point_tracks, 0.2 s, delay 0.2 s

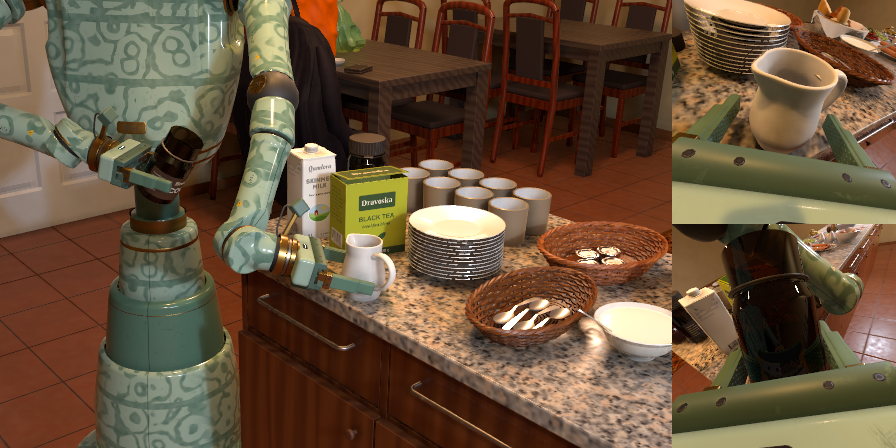R -289 -82 1529, 94 31 -13, -24 35 -90, 73. L 43 84 1442, 95 23 21, 12 36 -92, 100. Camera 1533, 2 -93 -36
0: (112.1, 156.8, 1.544)
1: (183.5, 169.5, 1.571)
2: (162.2, 185.4, 1.487)
10: (292.2, 256.7, 1.417)
11: (365.9, 288.1, 1.387)
12: (355.5, 258.5, 1.497)

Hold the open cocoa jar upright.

0: (112.1, 156.5, 1.544)
1: (182.3, 170.0, 1.567)
2: (163.3, 184.2, 1.492)
10: (259.4, 244.2, 1.404)
11: (332.0, 278.1, 1.375)
12: (324.5, 249.0, 1.485)
